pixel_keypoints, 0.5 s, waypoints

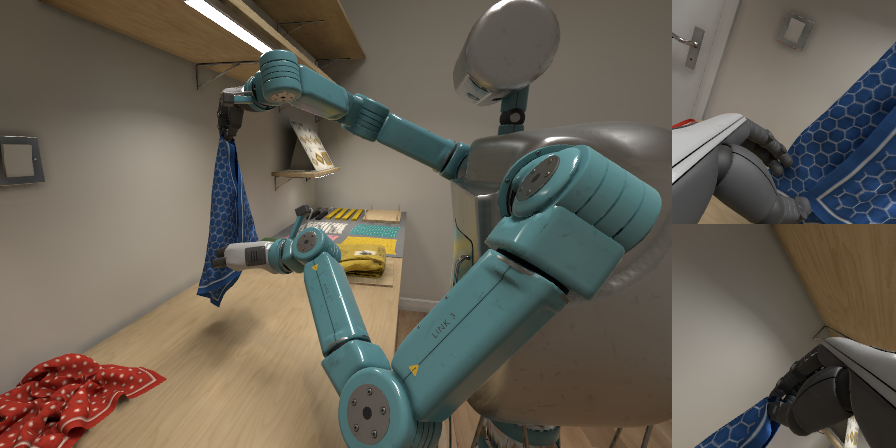R -239 -197 732, -41 67 62, -51 -73 45, 0, tips 15 42 123, 21 56 125, 4 55 124. L -210 72 715, -41 17 90, 90 -4 42, 38, tips 15 -20 124, 21 -73 125, 4 -73 125. Base. Camera 1220, 1 -98 -22

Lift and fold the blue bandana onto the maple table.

R403290500t501509497i499492497m500499500 L409537526t500500500i500500500m500500501
